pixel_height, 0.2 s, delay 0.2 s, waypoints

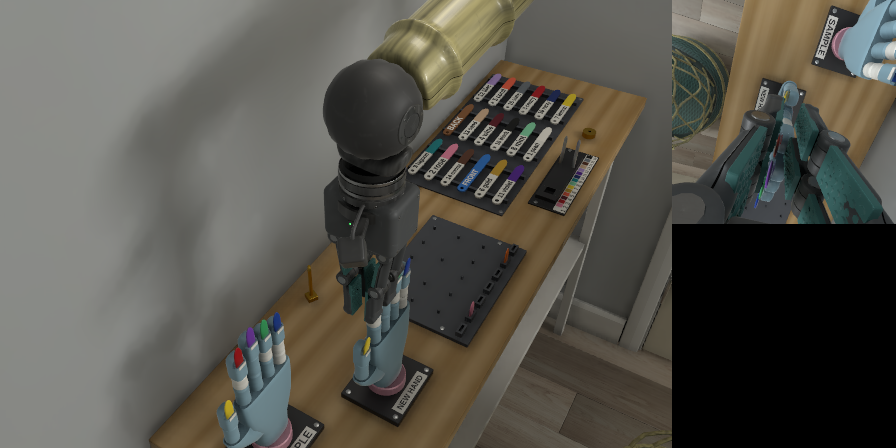R 20 564 510, -1 100 -3, -84 1 54, 13. Camera 791, -2 67 74, 100 3 0

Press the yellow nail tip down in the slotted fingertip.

R369284242500500501503
